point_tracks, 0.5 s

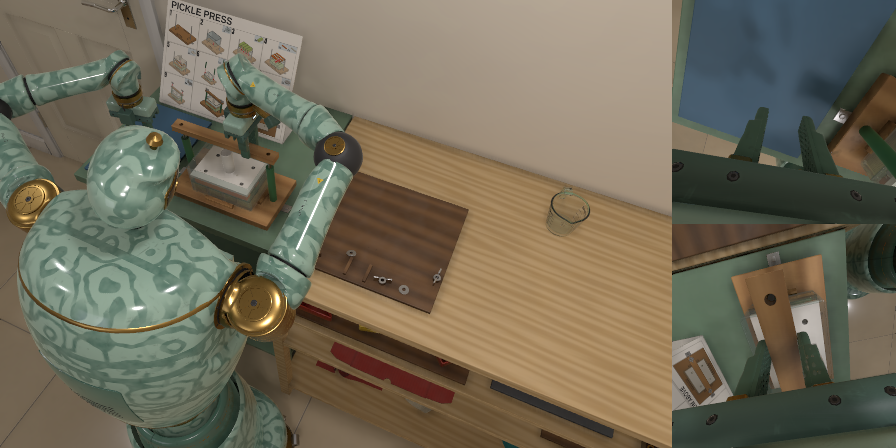R -205 -181 1284, -2 59 80, -40 73 -55, 29. L -510 -234 1429, -3 59 80, 98 19 -11, 34. Base. Camera 1123, 2 -59 -81
0: (242.8, 108.2, 1.187)
1: (253.7, 140.1, 1.298)
2: (243.6, 153.7, 1.270)
10: (129.2, 98.9, 1.333)
11: (151.3, 136.1, 1.426)
12: (132.2, 132.5, 1.432)
base: (0.000, 0.000, 0.000)

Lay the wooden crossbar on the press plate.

0: (243.8, 114.7, 1.203)
1: (253.3, 147.1, 1.310)
2: (245.5, 157.8, 1.289)
